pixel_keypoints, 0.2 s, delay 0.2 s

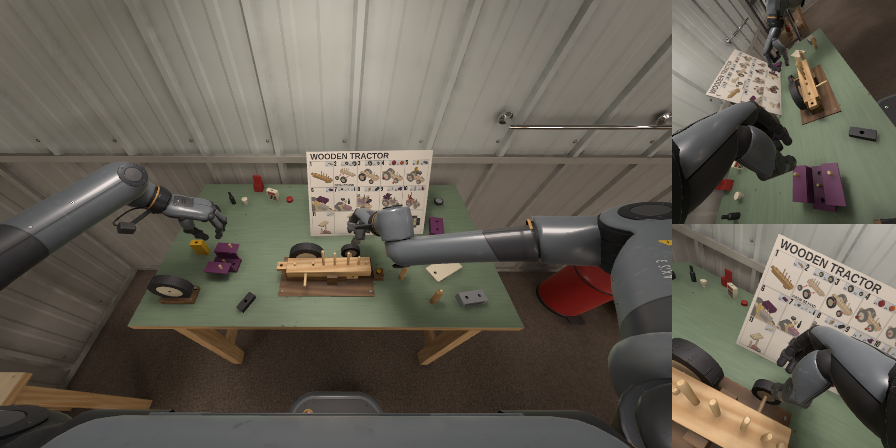R 55 34 722, -28 62 73, -4 -77 64, 25, tips 17 26 123, 25 68 124, 6 68 124, -13 40 66. L -343 29 648, 1 64 77, -94 26 -21, 16, tips 17 -30 124, 25 -63 124, 6 -64 124, -13 -40 67. Base. Head 0 50. Camera 1527, 0 -64 -77

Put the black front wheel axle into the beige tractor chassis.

R532475497517521501516508493t500500500i500500500m500500500r500500500 L354468500366518499384510501t500499500i500500500m500500500r500500500 B500500500
